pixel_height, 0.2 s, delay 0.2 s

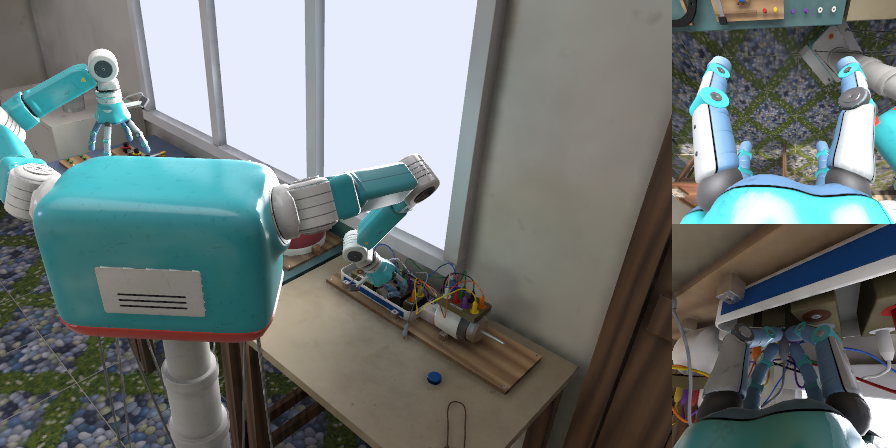R 195 975 1309, 61 78 16, 35 -44 83, 16, tips 0 -12 120, 12 0 121, 0 17 122, -17 0 123. L -558 571 1367, 0 100 1, 100 0 -5, 126, tips 0 73 123, 73 0 123, 0 -73 123, -73 0 123. Base. Camera 1046, 1 50 87, 100 -2 0

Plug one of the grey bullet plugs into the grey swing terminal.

R397289069500500500512t500489504i511500503m500501501r498500500 L118147474500500500500
